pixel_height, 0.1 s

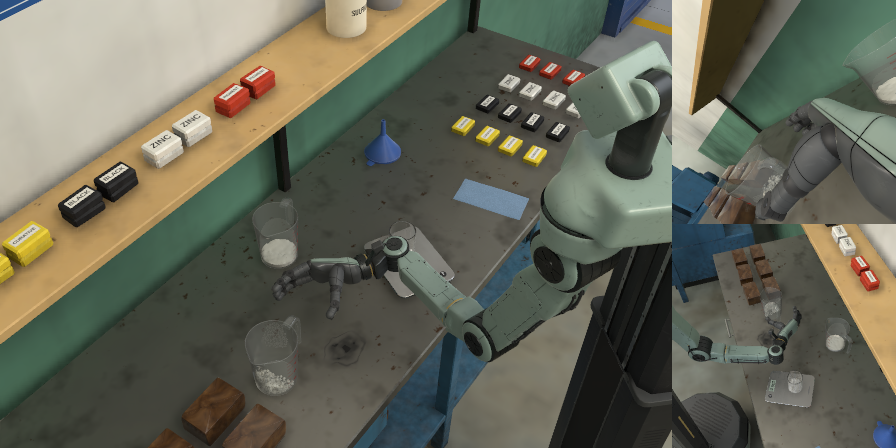R -113 1399 1163, -51 16 -84, -85 0 52, 115, tips 20 -19 144, 28 131 146, 5 131 146, -16 132 142. Camera 1539, -2 70 71, 100 3 0

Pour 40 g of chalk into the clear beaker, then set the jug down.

R303297145500500500500t500499501i500500499m500500500r500500500
